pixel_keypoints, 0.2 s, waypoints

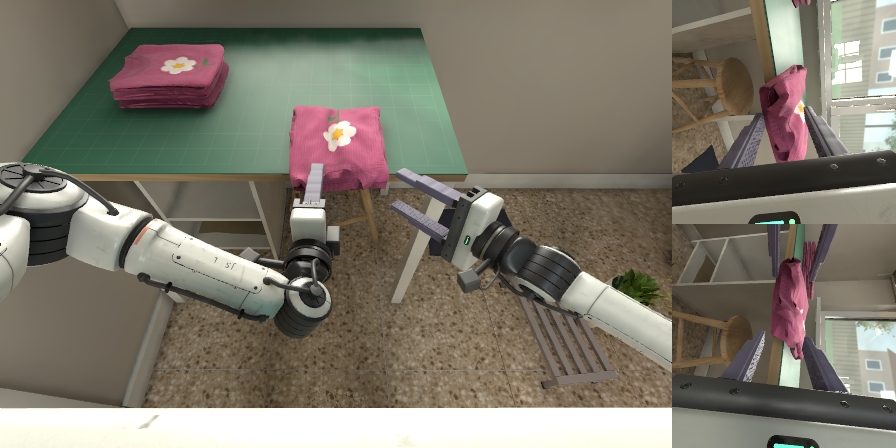R 122 -60 580, -65 -50 58, 0 -76 -65, 60. L -33 -70 584, 4 -68 73, 0 -73 -68, 63. Base. Head 0 55. Camera 1211, 0 -57 -82

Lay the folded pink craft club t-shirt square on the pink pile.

R602484525548464522553410523 L470500514464408511467462510 B500500500
